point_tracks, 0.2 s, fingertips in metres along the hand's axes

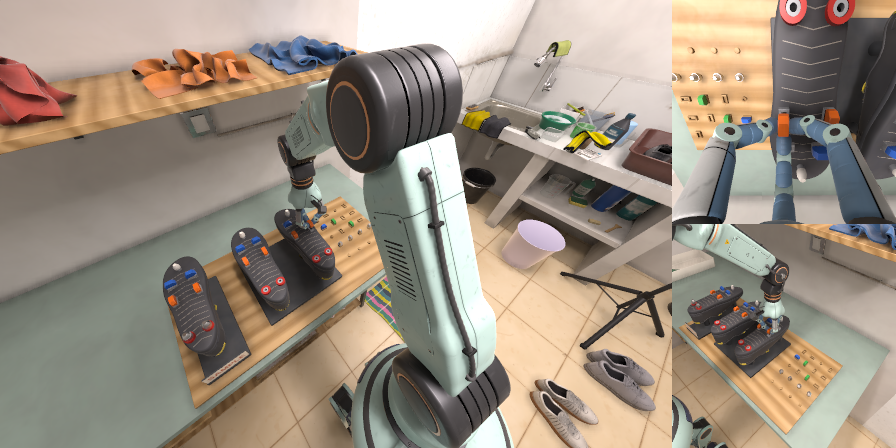R -87 -8 716, 2 69 72, -99 11 -7, 8, tips 0 -13 145, 10 6 144, -10 6 144. Base. Camera 714, 0 -67 -75
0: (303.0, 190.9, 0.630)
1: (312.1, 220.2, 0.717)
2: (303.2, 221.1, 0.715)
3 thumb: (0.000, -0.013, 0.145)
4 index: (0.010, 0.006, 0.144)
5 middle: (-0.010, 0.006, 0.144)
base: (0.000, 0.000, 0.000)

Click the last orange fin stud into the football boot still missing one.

0: (303.3, 192.9, 0.635)
1: (310.9, 221.9, 0.722)
2: (304.7, 222.5, 0.721)
3 thumb: (0.000, 0.003, 0.135)
4 index: (-0.009, -0.009, 0.129)
5 middle: (0.009, -0.005, 0.131)
